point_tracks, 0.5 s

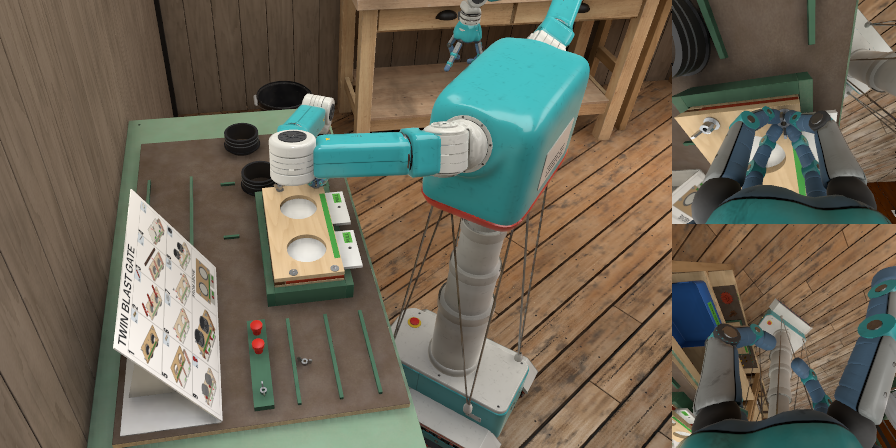R 388 -498 1957, -2 75 66, 77 44 -47, 27, tips 0 -20 111, 96 0 108, 0 21 111, -95 0 110. L -53 -114 1675, -4 75 66, 68 -46 57, 8, tips 0 11 123, 11 0 123, 0 -11 123, -11 0 123. Base. Camera 1135, 2 -75 -67
0: (468.2, 22.5, 1.878)
1: (455.4, 57.6, 1.968)
2: (468.7, 62.5, 1.946)
3: (0.000, -0.020, 0.111)
4: (0.096, 0.000, 0.108)
5: (0.000, 0.021, 0.111)
6: (-0.095, 0.000, 0.110)
10: (315.8, 141.3, 1.595)
11: (318.5, 177.3, 1.683)
12: (310.9, 181.9, 1.667)
13: (0.000, 0.011, 0.123)
14: (0.011, 0.000, 0.123)
15: (0.000, -0.011, 0.123)
16: (-0.011, 0.000, 0.123)
base: (0.000, 0.000, 0.000)

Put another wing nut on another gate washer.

3: (0.000, -0.021, 0.111)
4: (0.096, 0.000, 0.109)
5: (0.000, 0.020, 0.111)
6: (-0.097, 0.000, 0.108)
10: (316.2, 142.2, 1.597)
11: (317.7, 178.8, 1.682)
12: (312.4, 182.0, 1.671)
13: (0.000, 0.003, 0.119)
14: (0.001, 0.001, 0.118)
15: (0.001, 0.000, 0.117)
16: (-0.001, 0.001, 0.118)
